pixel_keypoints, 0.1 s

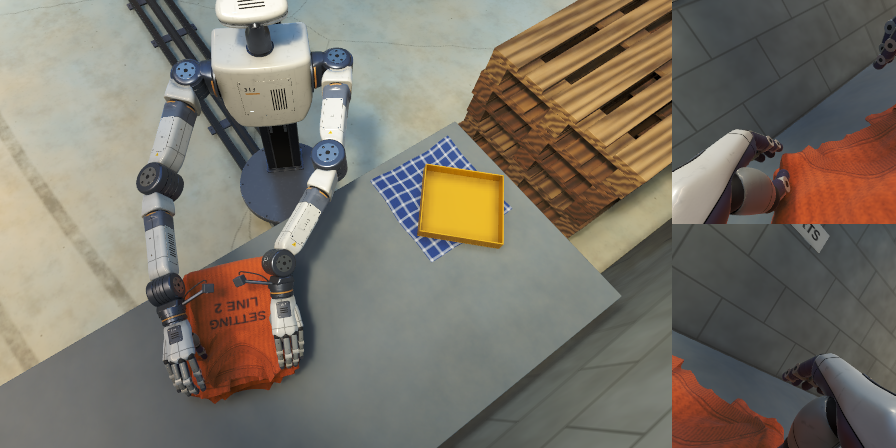R -336 368 1022, 29 84 46, 20 42 -89, 94, tips 15 -8 124, 21 99 126, 4 102 125, -13 103 122, -28 100 105. L -144 317 1074, -4 79 61, -23 -60 76, 34, tips 18 -60 116, 21 -108 123, 4 -109 125, -12 -110 121, -28 -106 102. Base. Camera 2006, 2 -40 -91

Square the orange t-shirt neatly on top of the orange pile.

R344666504368699495364743498t500500500i500502500m500501500r500500500l500502500 L443633500443667497446688503t500500500i500501500m500501500r500501500l500500500 B500500500
